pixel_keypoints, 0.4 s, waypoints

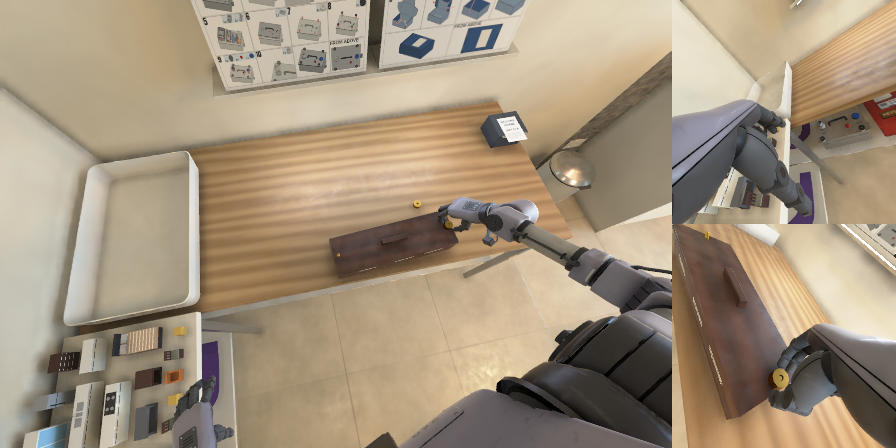R 373 0 907, 1 38 93, -77 -59 25, 34, tips 15 22 124, 23 71 125, 5 71 125, -11 40 66, -27 38 59. L -265 412 620, -6 28 96, 51 83 -21, 96, tips 15 12 123, 26 -105 124, 5 -106 125, -16 -106 122, -40 -102 103. Base. Head -31 68. Camera 1731, 0 -38 -92

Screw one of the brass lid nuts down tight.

R627474499621499505602497492t500500500i500500500m500501500r500500500l500500500 L360806500 B500500500 E501500
